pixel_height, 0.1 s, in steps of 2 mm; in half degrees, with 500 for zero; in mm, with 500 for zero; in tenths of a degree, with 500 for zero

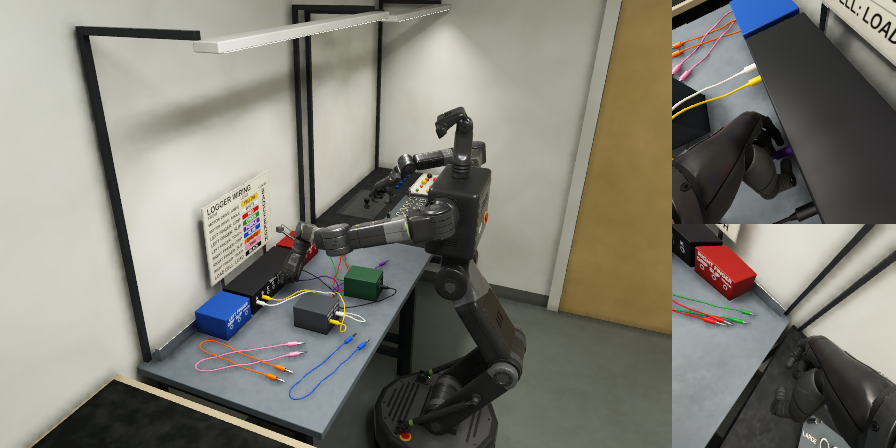R 202 948 2228, 0 100 0, -95 0 32, 16, tips 17 25 106, 17 69 107, 6 44 74, -10 40 66, -22 39 60. L -201 1091 1811, -13 90 43, 39 -35 85, 11, tips 17 -29 106, 18 -66 108, 6 -44 73, -10 -41 64, -22 -39 57. Base. Camera 1947, 0 43 90, 100 1 0

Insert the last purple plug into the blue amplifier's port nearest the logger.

R380203500500500500501t500500500i500500500m500500501r500500500l500500500 L288273438500501500499t501500500i501501500m500500501r500500501l500500501 B500500500
